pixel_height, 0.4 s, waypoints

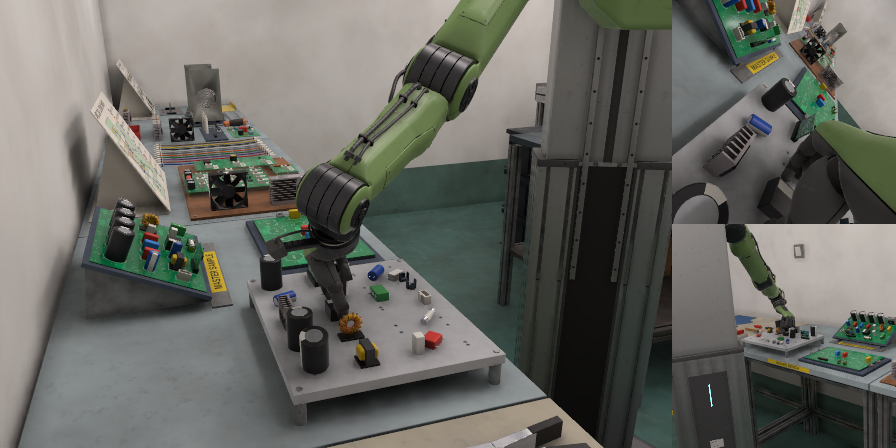R -7 393 783, 23 97 8, -29 -1 96, 27, tips 15 18 125, 15 76 125, 6 43 74, -10 40 66. Base. Camera 414, -1 33 94, 100 2 0

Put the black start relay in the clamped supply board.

R335304018500499501494t500506500i500495500m500500500r500500500 B500500500
